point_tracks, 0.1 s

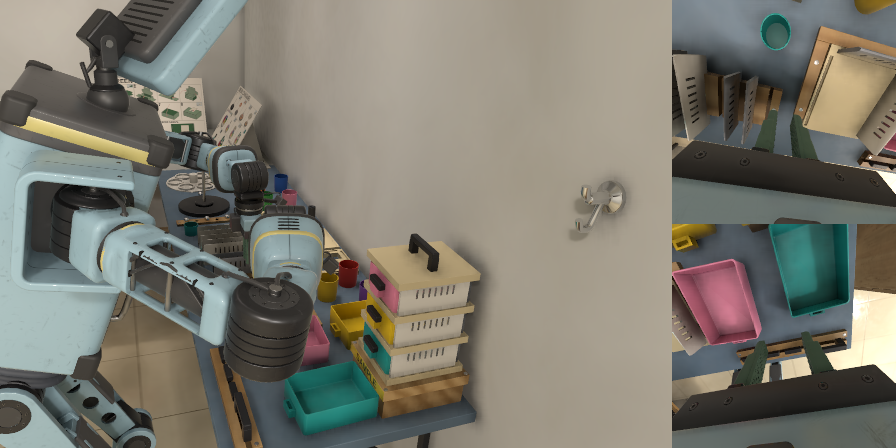R -102 193 1028, -7 91 40, 35 40 -85, 48. L -216 80 1382, -7 92 40, 35 39 -85, 20. Base. Camera 738, 6 -91 -40
0: (282.0, 270.1, 0.980)
1: (275.0, 317.5, 1.057)
2: (285.0, 338.1, 0.999)
10: (248.3, 210.4, 1.334)
11: (249.6, 258.8, 1.365)
12: (246.2, 251.7, 1.399)
base: (0.000, 0.000, 0.000)

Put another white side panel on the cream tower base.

0: (282.1, 270.3, 0.980)
1: (275.0, 317.7, 1.057)
2: (285.1, 338.3, 0.999)
10: (240.6, 203.5, 1.376)
11: (241.9, 250.5, 1.407)
12: (238.8, 243.7, 1.441)
